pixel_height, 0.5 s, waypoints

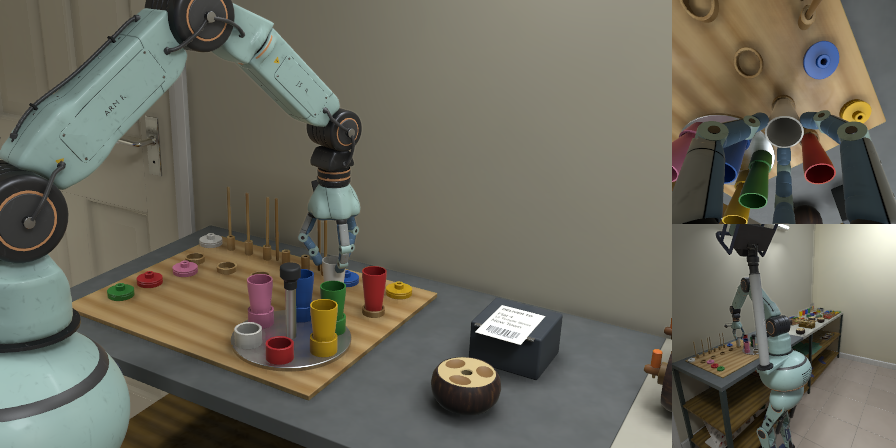R -1 586 1388, 0 100 1, 99 0 -16, 42, tips 0 -28 146, 25 15 146, -25 14 147. Base. Camera 683, 0 35 94, 100 -1 0

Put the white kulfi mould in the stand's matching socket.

R333259095500500500482t500510496i487492494m514492494 B499500500
